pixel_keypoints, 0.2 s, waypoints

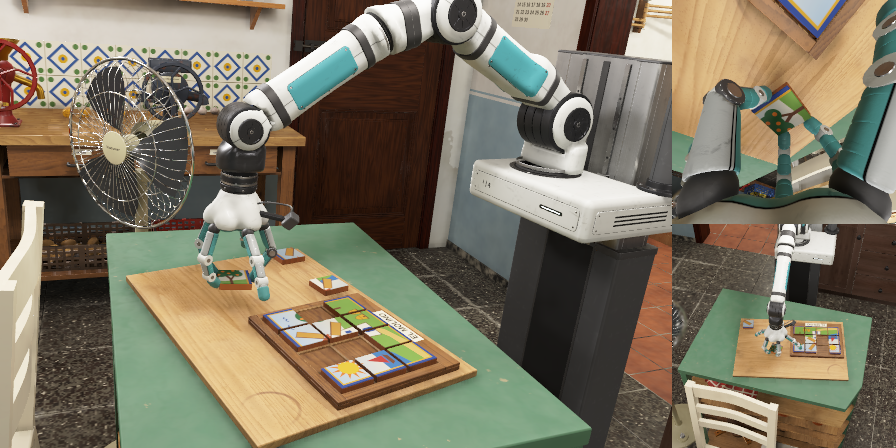R -177 85 1042, -12 94 31, -96 -3 -29, 55, tips 0 -37 147, 112 -36 129, 21 28 148, -20 28 146, -112 -36 129. Base. Camera 500, 8 -94 -32

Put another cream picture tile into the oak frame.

R453483486452579497444596461t500512496i500500500m495490497r505490496l500500500 B500499500
